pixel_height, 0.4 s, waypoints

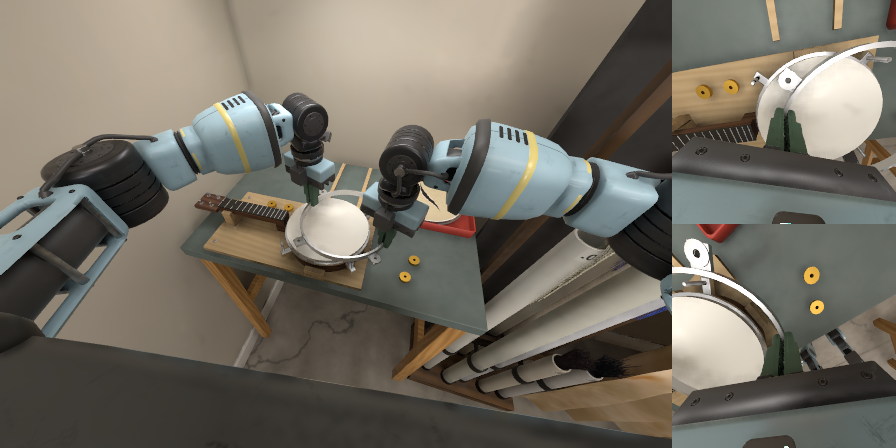R 107 405 309, 0 100 0, 78 0 -62, 4. L -60 407 439, 0 100 -1, 78 0 -62, 4. Base. Camera 503, 0 75 66, 100 0 0

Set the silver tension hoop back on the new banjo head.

R373238094500499500497 L303198093500499500496 B500500500
